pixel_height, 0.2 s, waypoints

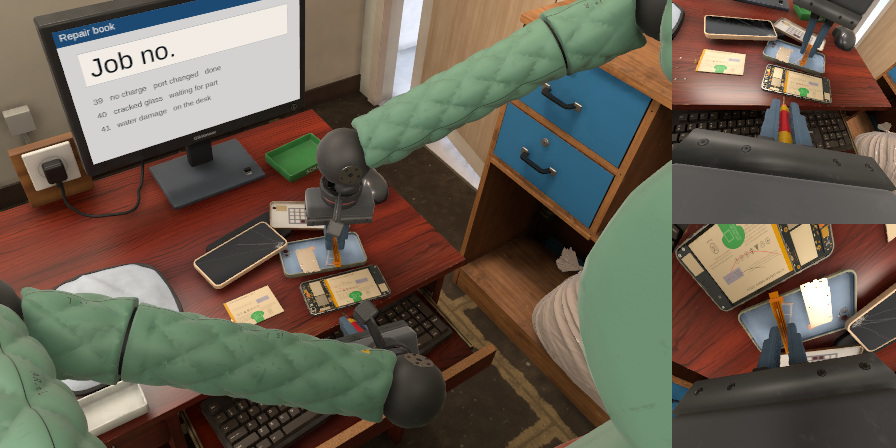R 30 794 739, -3 100 6, -99 -2 -13, 11. L 56 770 545, -30 49 82, 94 0 34, 13. Base. Camera 824, 3 71 70, 100 -4 0

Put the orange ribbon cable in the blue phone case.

R334239030501486500499 L352323054500500500487
